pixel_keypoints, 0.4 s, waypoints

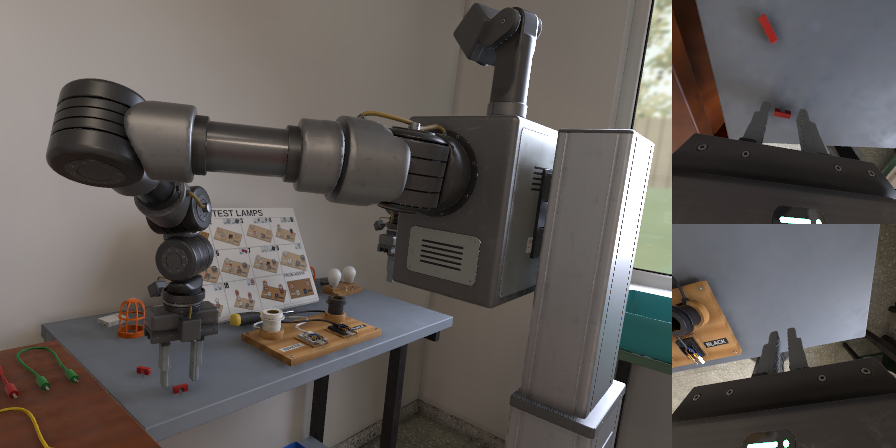R 158 148 1262, -9 99 13, 68 -3 73, 12. L -268 260 780, -9 99 13, 79 -1 61, 38. Base. Camera 403, 9 -99 -12

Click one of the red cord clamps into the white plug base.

R560514500 L347632501360726501327737501 B500500500
